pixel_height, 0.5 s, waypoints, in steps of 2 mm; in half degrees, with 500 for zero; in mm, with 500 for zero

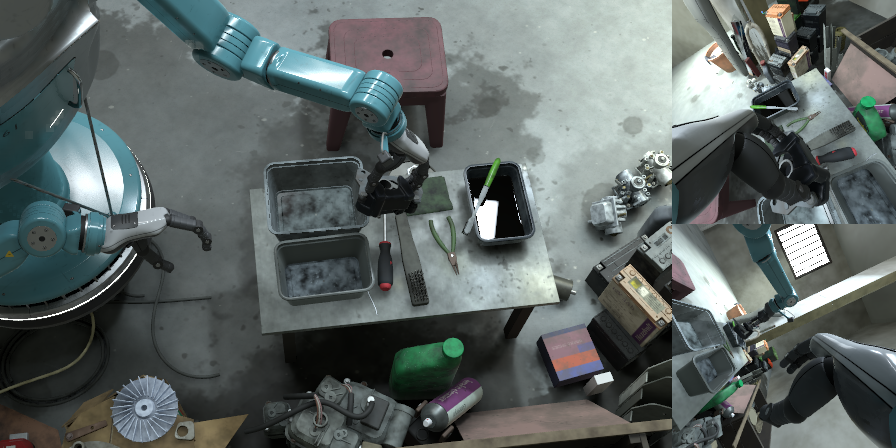R -219 1293 599, 59 78 -20, 79 -51 34, 62, tips 15 8 124, 21 86 126, 4 86 125. L 122 1384 777, -30 92 -27, -88 -37 -29, 71, tips 15 -4 125, 21 -90 125, 4 -90 125. Camera 1836, 1 89 45, 100 -2 0

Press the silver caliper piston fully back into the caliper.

R205234282438494479501t500500500i500500500m500500500 L338225253485463556485t502466496i499524498m500510499
